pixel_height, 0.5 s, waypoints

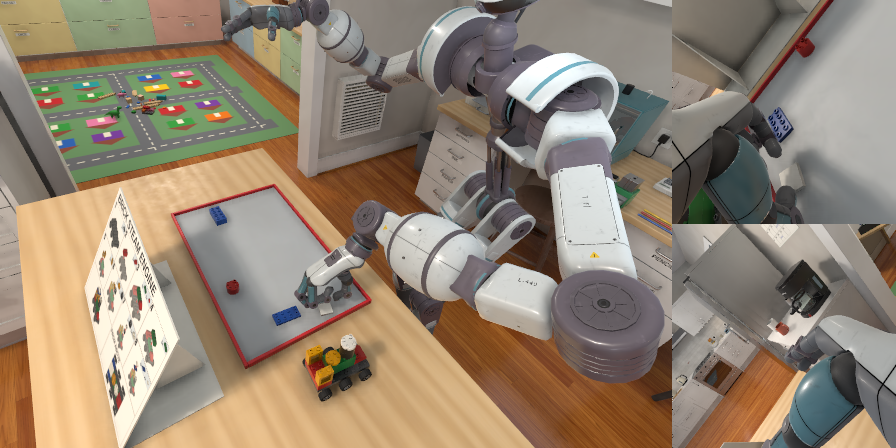R -218 326 1139, -26 25 -93, -95 8 29, 119, tips 21 -14 152, 30 130 154, 6 130 155. L 50 754 526, 8 97 -21, 93 0 37, 24, tips 24 -27 133, 25 -88 135, 9 -55 93. Base. Camera 783, 7 67 74, 99 -10 0

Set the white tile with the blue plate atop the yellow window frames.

R249033457t500500500 L324308006500500500501t500500500i500500500m500500500 B500500500
